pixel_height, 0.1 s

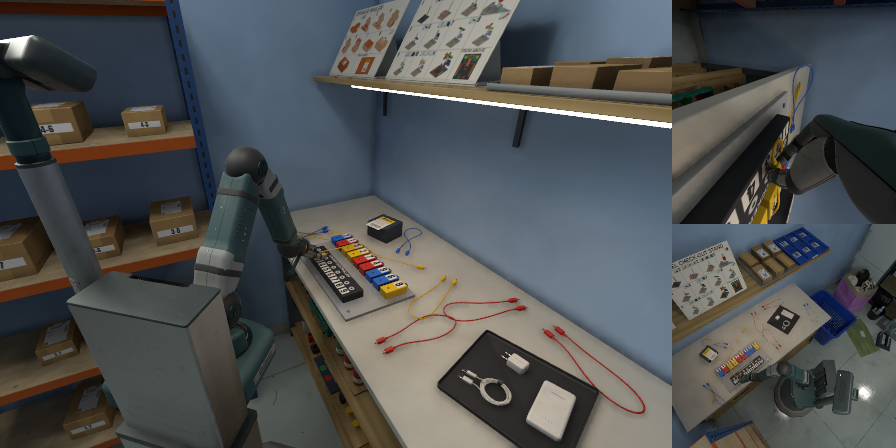R -79 685 1105, 72 60 35, -45 2 89, 1, tips 16 35 124, 16 57 126, 7 45 63. Base. Camera 742, -1 45 89, 100 3 0

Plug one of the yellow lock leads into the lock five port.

R320254056500500500499t500515495i503483494m500500500 B500500500
